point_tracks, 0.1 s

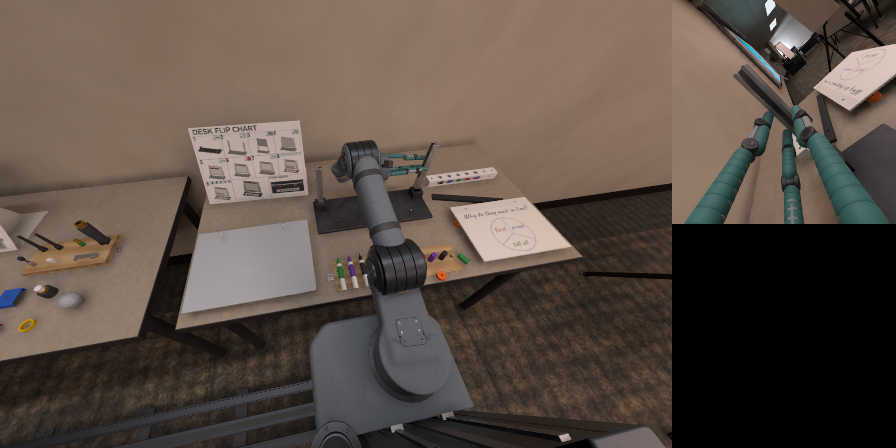R 321 -225 869, 99 -10 11, 14 81 -57, 33. Base. Camera 734, 0 -61 -79
0: (389.3, 165.7, 0.855)
1: (417.5, 158.9, 0.884)
2: (422.4, 168.2, 0.853)
base: (0.000, 0.000, 0.000)

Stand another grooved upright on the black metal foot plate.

0: (389.8, 166.6, 0.859)
1: (419.1, 161.4, 0.878)
2: (421.2, 164.7, 0.866)
